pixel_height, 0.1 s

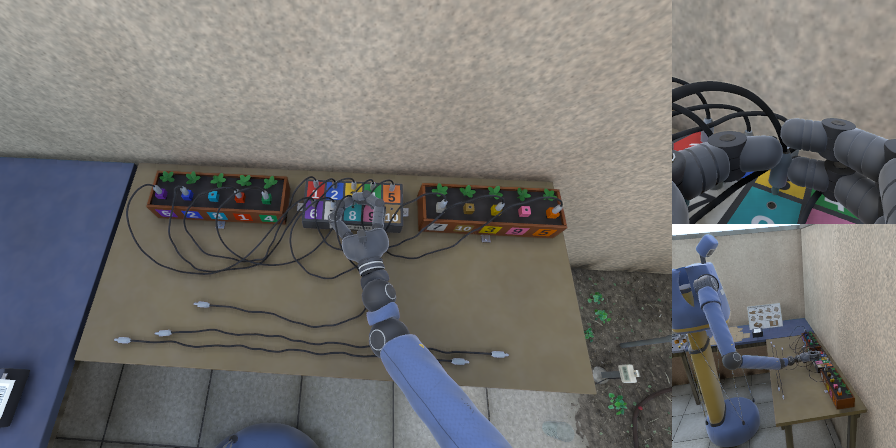R 35 824 441, -20 2 98, 97 -13 20, 1, tips 0 -13 159, 15 7 159, -15 13 161. Base. Camera 927, -1 91 41, 100 1 0

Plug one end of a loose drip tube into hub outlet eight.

R352196101498501499499t500507496i500497498m500491495 B500500500
